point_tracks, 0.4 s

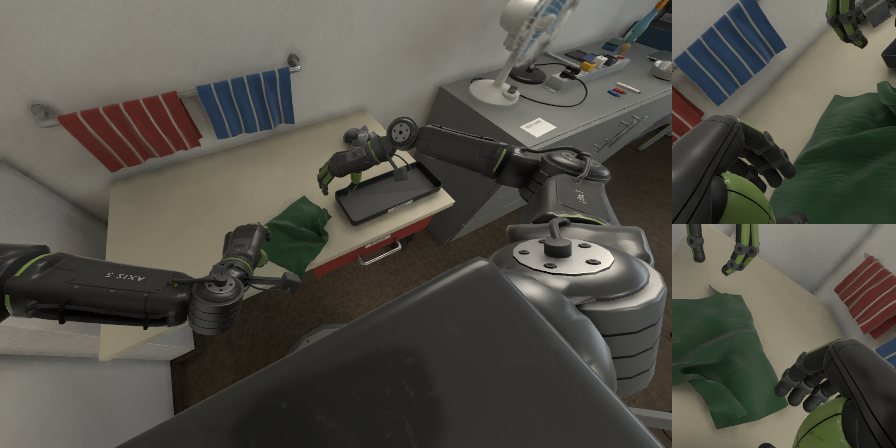R 1 -92 623, -26 53 81, -96 -7 -27, 42, tips 15 18 124, 21 75 125, 4 75 125, -12 76 121, -27 78 109. L -169 57 533, -2 24 97, 9 97 -24, 29, tips 15 -25 124, 21 -69 125, 4 -69 125, -13 -69 121, -28 -71 110. Base. Head -26 57. Camera 1348, 0 -54 -84
0: (348.8, 157.0, 0.526)
1: (345.8, 191.3, 0.631)
2: (324.4, 188.8, 0.615)
3: (0.015, 0.018, 0.124)
4: (0.021, 0.075, 0.125)
5: (0.004, 0.075, 0.125)
6: (-0.012, 0.076, 0.121)
7: (-0.027, 0.078, 0.109)
10: (246.0, 237.9, 0.417)
11: (264.3, 257.1, 0.528)
12: (264.0, 236.6, 0.539)
13: (0.015, -0.025, 0.124)
14: (0.021, -0.069, 0.125)
15: (0.004, -0.069, 0.125)
16: (-0.013, -0.069, 0.121)
17: (-0.028, -0.071, 0.110)
base: (0.000, 0.000, 0.000)
head: (-0.450, 1.001)

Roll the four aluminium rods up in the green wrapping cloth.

0: (348.8, 157.0, 0.527)
1: (345.8, 191.2, 0.632)
2: (324.5, 188.7, 0.616)
4: (0.021, 0.076, 0.125)
5: (0.004, 0.076, 0.125)
10: (246.3, 237.6, 0.418)
11: (264.4, 256.9, 0.528)
12: (264.2, 236.4, 0.540)
15: (0.004, -0.070, 0.124)
base: (-0.037, -0.009, 0.000)
